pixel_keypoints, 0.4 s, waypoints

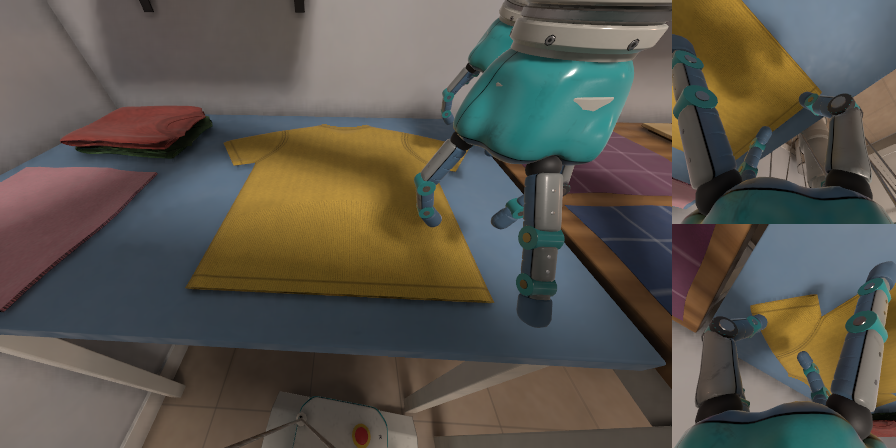R 226 -179 376, 1 53 85, -100 -4 4, 52, tips 0 -33 123, 94 0 111, 0 32 123, -94 0 111. L 126 -7 212, 0 69 72, 100 4 -4, 48, tips 0 31 123, 96 0 109, 0 -31 123, -97 0 108. Base. Head 9 46. Camera 1029, 0 -70 -72

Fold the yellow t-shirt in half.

R675226607647350573616348571t500503500i503500497m500497500r497500497 L731326580673519549609515548t500500500i500500499m500500500r501500500 B500500500
